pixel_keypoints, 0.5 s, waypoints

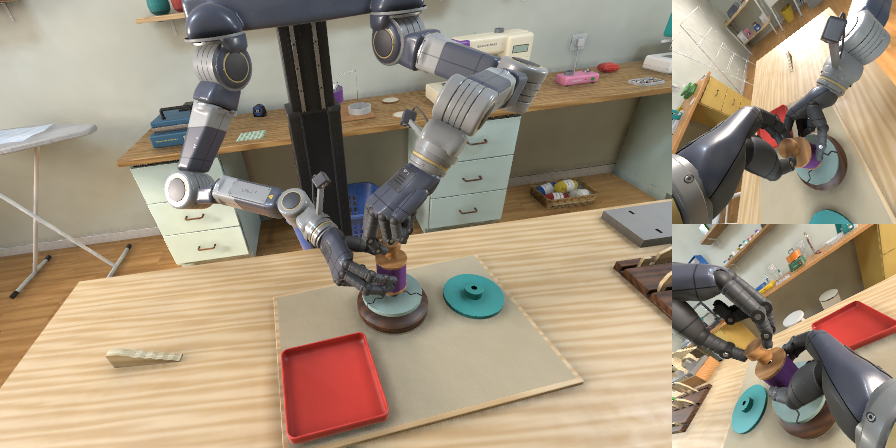R 96 84 631, 95 30 -2, -20 57 -79, 46, tips 16 17 124, 24 77 125, 6 78 125, -10 43 56, -22 41 51. L 94 29 591, 12 81 57, 92 -30 25, 25, tips 15 -26 124, 24 -67 125, 6 -66 125, -10 -40 61, -21 -40 55. Base. Camera 542, -11 -82 -57

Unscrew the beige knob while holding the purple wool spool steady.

R489538500552555492550585510t502543484i497476494m499477492r500500500l500500500 L552429500555516510552531490t502483495i499509498m500510496r500499497l500499498 B500500500
